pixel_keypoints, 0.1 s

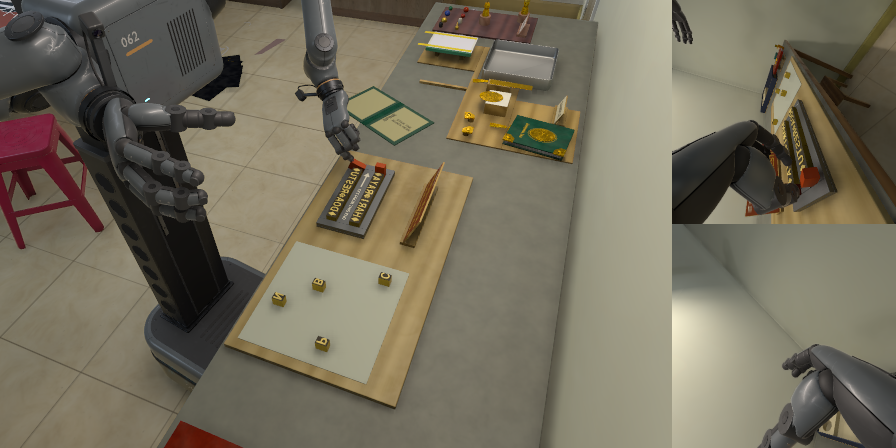R -133 -77 531, 99 13 -2, -11 70 -70, 96, tips 17 -13 122, 29 106 123, 6 107 125, -18 107 121. L 41 -177 1218, 57 69 46, 15 -63 76, 13, tips 17 -25 124, 25 -66 125, 6 -44 75, -13 -40 66. Camera 849, -5 -68 -73

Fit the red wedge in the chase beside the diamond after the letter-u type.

R261367500 L487330501517382503515395498t499500500i500500500m500500500r500500500
